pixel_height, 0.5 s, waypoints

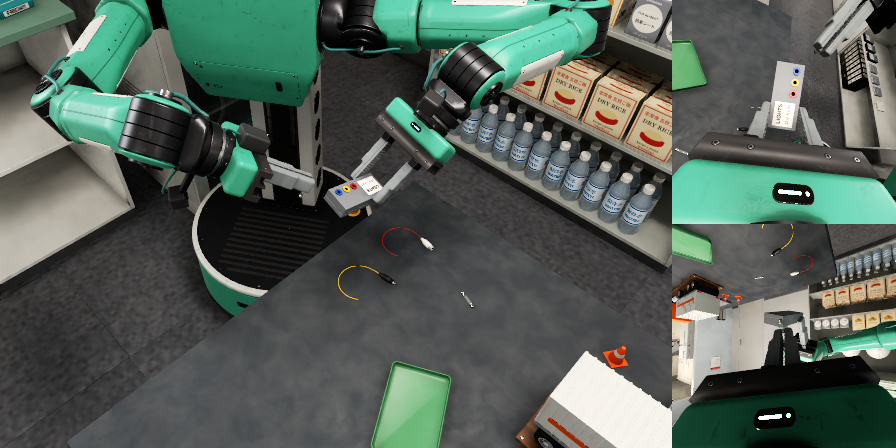R -46 534 560, 80 56 19, -32 14 94, 4. L 52 578 600, -66 66 -36, -64 -23 74, 39. Camera 779, 0 74 67, 100 0 0

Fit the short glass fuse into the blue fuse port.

R313157288519527478496 L370183201500500500490
